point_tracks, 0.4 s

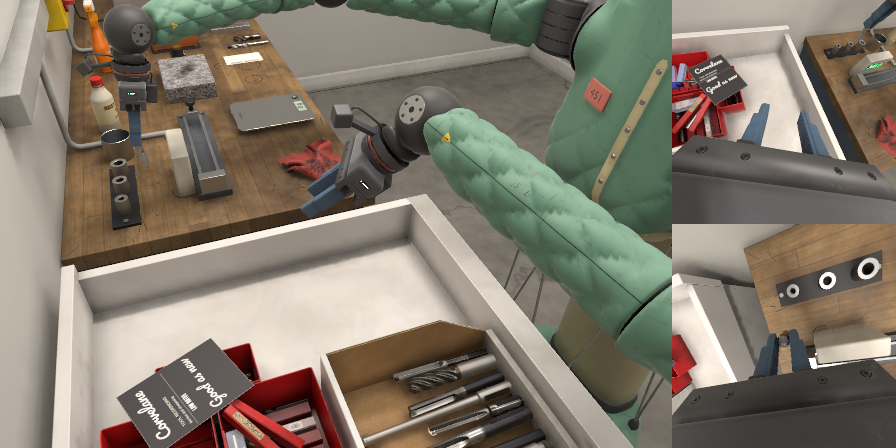R -404 -174 1081, -12 87 48, -30 -49 82, 17. L -32 -38 796, -73 45 51, 15 -63 77, 41. Camera 748, 0 -77 -64
0: (131.3, 77.2, 1.023)
1: (134.8, 140.0, 1.066)
2: (134.9, 133.5, 1.096)
10: (375.2, 155.5, 0.735)
11: (316.7, 185.7, 0.819)
12: (309.5, 209.6, 0.773)

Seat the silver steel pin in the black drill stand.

0: (119.1, 71.0, 1.085)
1: (115.9, 126.3, 1.142)
2: (117.2, 122.1, 1.158)
10: (375.3, 155.5, 0.735)
11: (316.7, 185.6, 0.819)
12: (309.5, 209.6, 0.773)
